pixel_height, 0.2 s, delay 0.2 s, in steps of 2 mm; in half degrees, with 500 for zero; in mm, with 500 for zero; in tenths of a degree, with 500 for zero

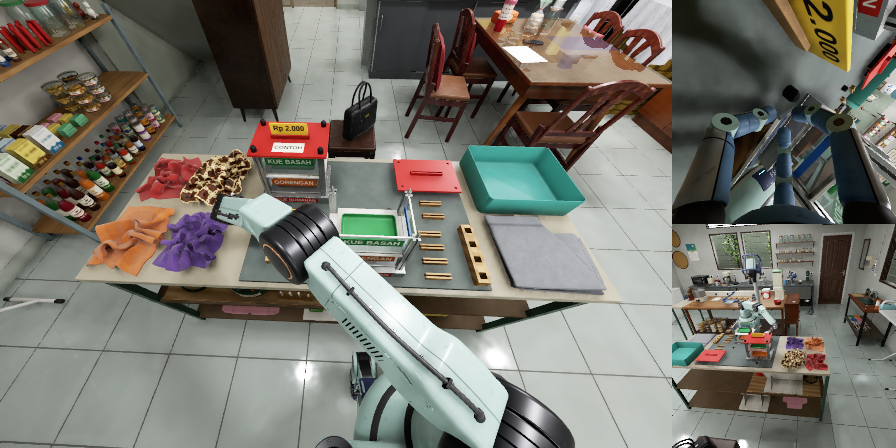R -114 661 403, 72 68 14, 68 -73 6, 21, tips 0 -19 146, 16 9 147, -16 9 146. Base. Camera 1507, 0 84 55, 100 0 0

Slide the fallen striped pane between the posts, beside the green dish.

R303231423500500500487t500507500i493496500m506497500 B500500500
